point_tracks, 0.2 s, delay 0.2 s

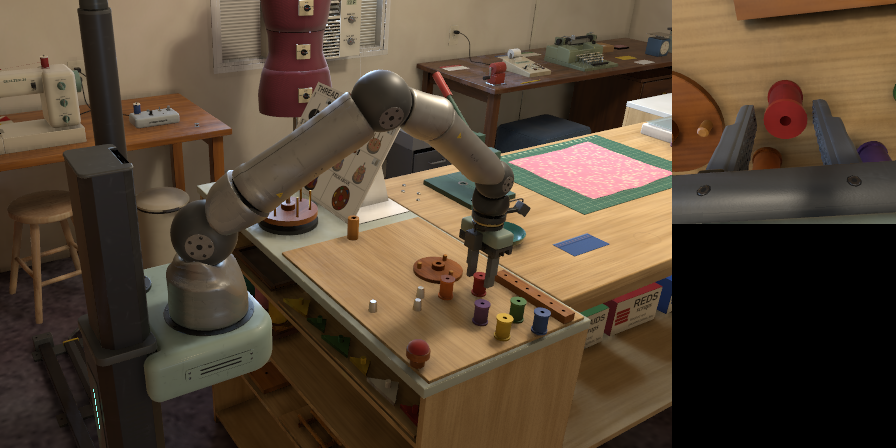R 307 111 1477, -3 90 44, 52 39 -76, 44. Base. Camera 786, 3 -90 -44
0: (486.5, 224.5, 1.424)
1: (469.3, 268.5, 1.501)
2: (489.7, 281.8, 1.453)
base: (0.000, 0.000, 0.000)

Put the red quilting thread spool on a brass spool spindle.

0: (486.5, 224.7, 1.424)
1: (473.1, 271.0, 1.492)
2: (486.1, 279.4, 1.462)
